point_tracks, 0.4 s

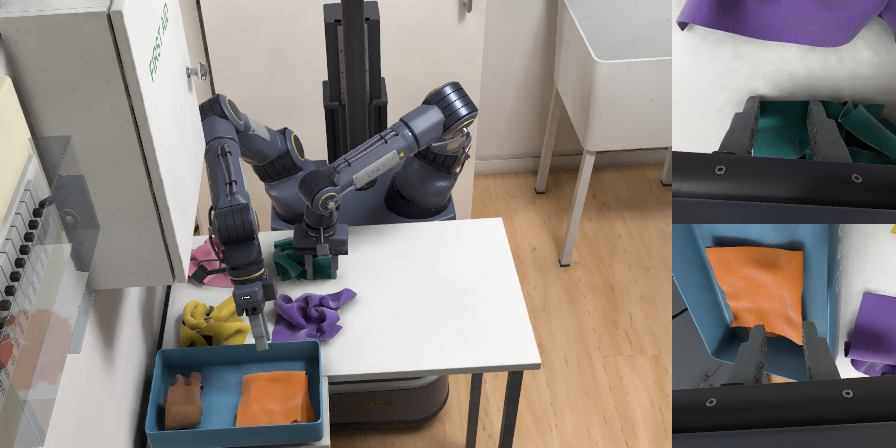R -135 213 1564, 19 94 27, 3 -28 96, 30. L -30 103 1809, 1 75 66, -100 -1 2, 40. Base. Camera 2169, -5 -75 -66
0: (247.5, 278.3, 1.531)
1: (260.3, 344.2, 1.540)
2: (263.3, 333.0, 1.588)
10: (319.9, 229.6, 1.729)
11: (307.1, 271.3, 1.810)
12: (335.2, 271.6, 1.808)
base: (0.000, 0.000, 0.000)

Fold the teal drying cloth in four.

0: (247.5, 278.3, 1.531)
1: (260.2, 344.2, 1.540)
2: (263.2, 333.0, 1.588)
10: (317.3, 230.4, 1.730)
11: (306.3, 272.2, 1.811)
12: (334.4, 271.8, 1.809)
